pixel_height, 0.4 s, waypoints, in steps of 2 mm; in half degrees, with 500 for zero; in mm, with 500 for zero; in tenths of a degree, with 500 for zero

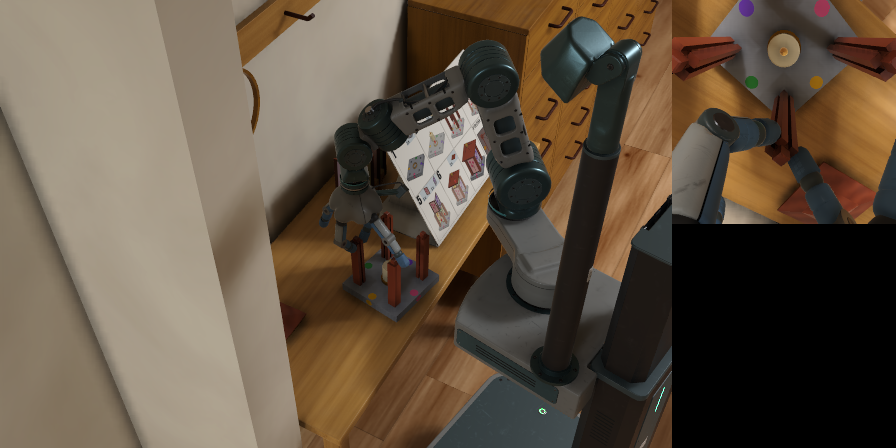R -24 1271 1247, 0 100 0, -66 0 -75, 16, tips 0 -17 157, 126 0 136, 0 18 157, -97 0 156. Base. Camera 2224, -4 70 72, 100 6 0

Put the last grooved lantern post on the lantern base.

R357240476500500500510t500494500i500500500m500505500r494500497 B500500500
